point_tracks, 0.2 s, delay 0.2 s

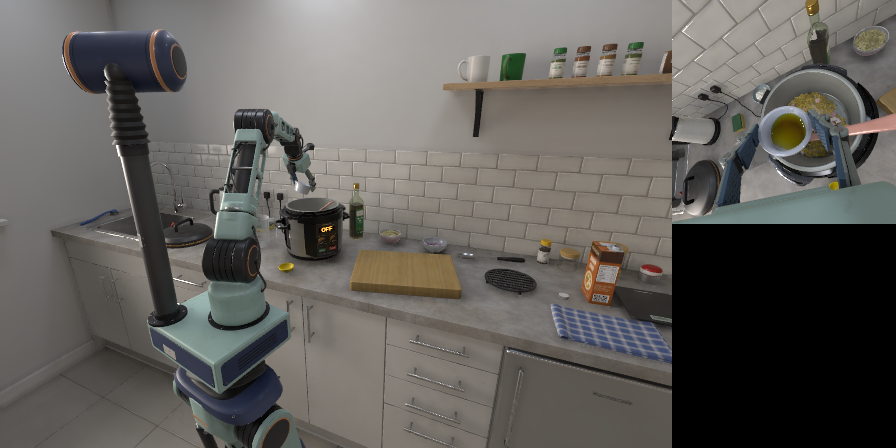R -142 -177 1487, 11 52 85, 86 38 -34, 82. Base. Camera 653, -2 -95 -33
0: (297.3, 164.7, 1.385)
1: (293.3, 178.9, 1.504)
2: (312.5, 186.8, 1.470)
base: (0.000, 0.000, 0.000)

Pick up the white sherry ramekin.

0: (298.6, 162.7, 1.403)
1: (297.1, 177.1, 1.522)
2: (310.6, 187.2, 1.479)
